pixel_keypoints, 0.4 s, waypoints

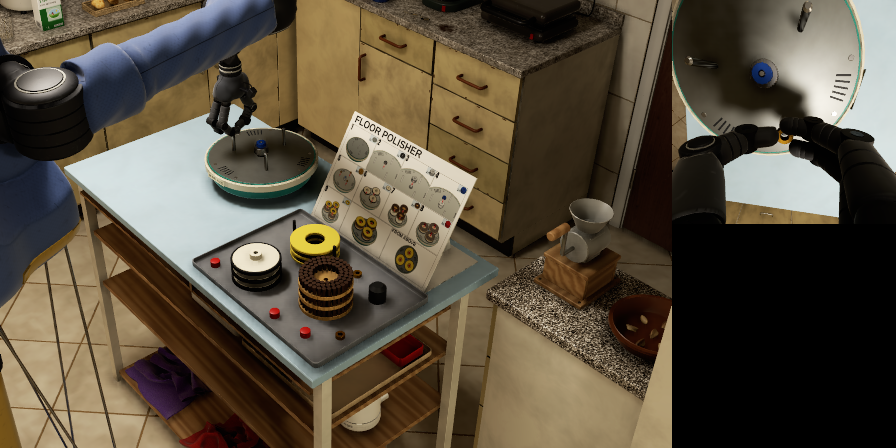R -280 -257 2514, -1 81 59, -66 44 -61, 6, tips 0 -18 159, 15 4 158, -15 17 160. Base. Camera 1393, 1 -81 -58

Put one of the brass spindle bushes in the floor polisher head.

R396310504401365503396369505t500505497i500500500m500492496 B500500500
